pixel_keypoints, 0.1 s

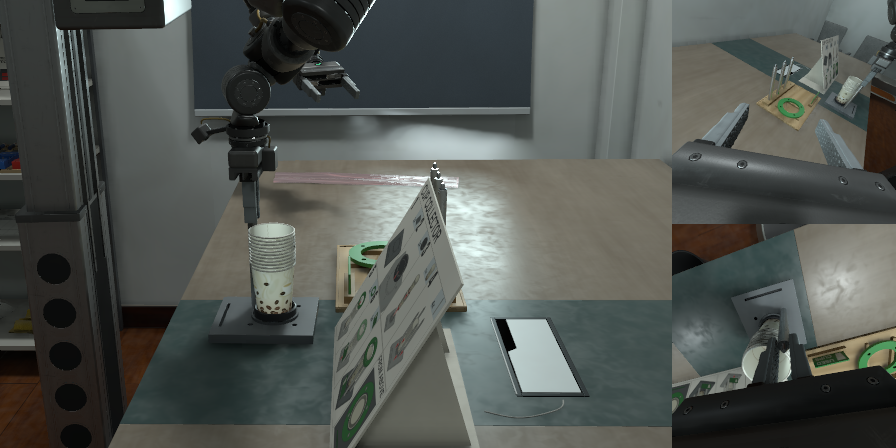R -141 -18 1393, 2 94 33, 9 -33 94, 15. L 0 -294 1889, 43 57 -70, -89 14 -43, 88. Base. Camera 625, -1 -94 -33

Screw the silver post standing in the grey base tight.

R412379501412485507420480495 L477271500 B500500500
